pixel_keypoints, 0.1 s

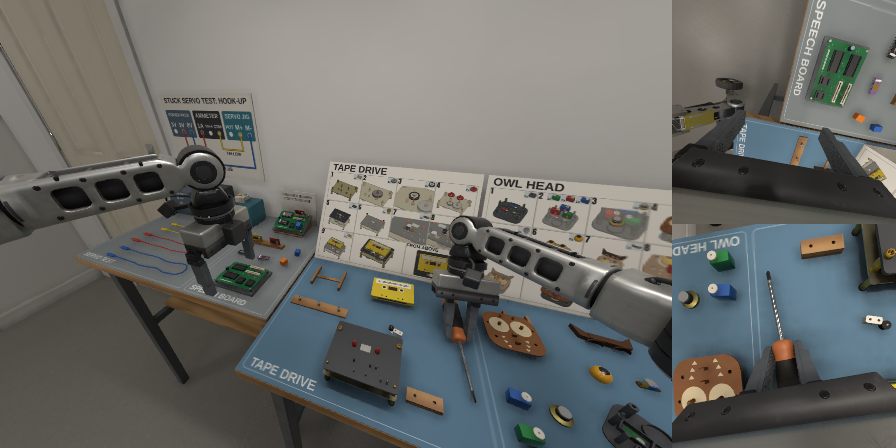R 249 222 459, -10 99 5, -98 -10 18, 28. L -212 92 455, 0 87 49, 33 -46 82, 102. Base. Camera 435, 0 -87 -49

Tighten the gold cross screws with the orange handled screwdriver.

R627574501636664498603657504 L380488500 B500500500
